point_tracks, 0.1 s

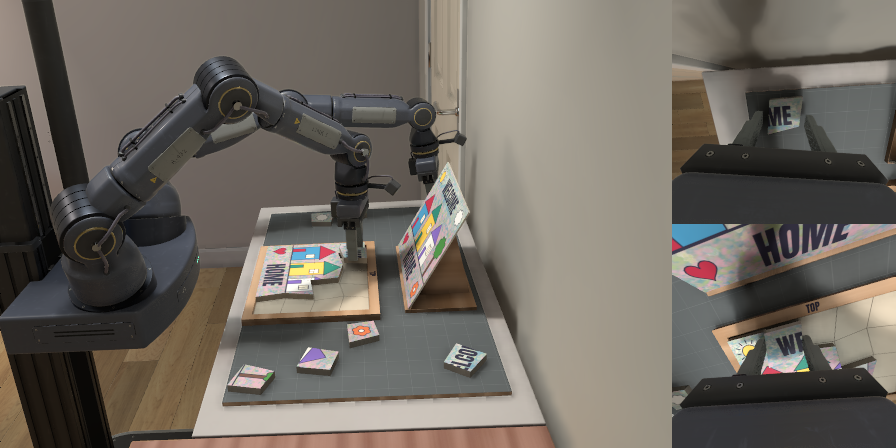R 42 53 1497, 6 92 39, -21 39 -90, 52. L 243 -59 1749, 20 91 37, -16 40 -90, 60. Base. Camera 697, -6 -92 -39
0: (351.7, 195.1, 1.450)
1: (357.6, 240.7, 1.529)
2: (351.4, 255.0, 1.465)
10: (425.2, 153.7, 1.705)
11: (432.2, 205.3, 1.712)
12: (433.4, 193.4, 1.785)
base: (0.000, 0.000, 0.000)

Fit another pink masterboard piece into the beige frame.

0: (352.0, 196.7, 1.452)
1: (357.4, 242.2, 1.531)
2: (351.4, 256.3, 1.468)
10: (425.2, 153.8, 1.705)
11: (432.2, 205.3, 1.712)
12: (433.4, 193.4, 1.785)
